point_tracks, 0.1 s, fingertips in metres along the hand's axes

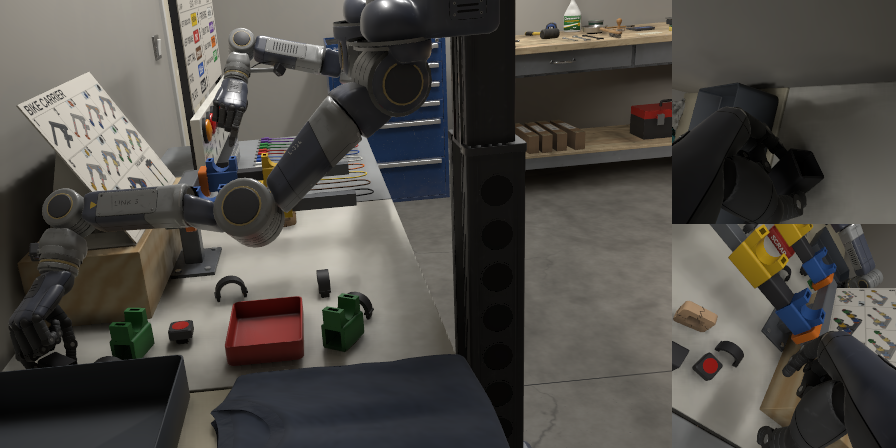R -249 -209 1703, -18 93 32, 5 34 -94, 38, tips 15 10 125, 15 83 125, 7 44 74, -10 40 66, -21 39 60. L -433 215 1082, 35 93 12, 60 -32 74, 22, tips 15 -21 124, 15 -72 126, 6 -44 74, -10 -40 67, -22 -39 59. Base. Camera 560, -8 -94 -34
0: (238.7, 87.6, 1.664)
1: (233.2, 134.1, 1.731)
2: (231.2, 139.4, 1.676)
3 thumb: (0.015, 0.010, 0.125)
4 index: (0.015, 0.083, 0.125)
5 middle: (0.007, 0.044, 0.074)
6 ring: (-0.010, 0.040, 0.066)
7 little: (-0.021, 0.039, 0.060)
10: (22.6, 290.9, 1.068)
11: (65.7, 356.2, 1.098)
12: (41.7, 368.7, 1.067)
13 thumb: (0.015, -0.021, 0.124)
14 index: (0.015, -0.072, 0.126)
15 middle: (0.006, -0.044, 0.074)
16 ring: (-0.010, -0.040, 0.067)
17 little: (-0.022, -0.039, 0.059)
base: (0.000, 0.000, 0.000)

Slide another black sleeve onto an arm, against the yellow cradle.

0: (238.7, 87.7, 1.665)
1: (233.2, 134.2, 1.731)
2: (231.2, 139.4, 1.676)
5 middle: (0.007, 0.044, 0.073)
7 little: (-0.022, 0.040, 0.060)
10: (23.8, 293.5, 1.069)
11: (65.1, 359.5, 1.096)
12: (44.7, 370.2, 1.070)
13 thumb: (0.015, -0.025, 0.124)
14 index: (0.015, -0.066, 0.126)
17 little: (-0.021, -0.039, 0.059)
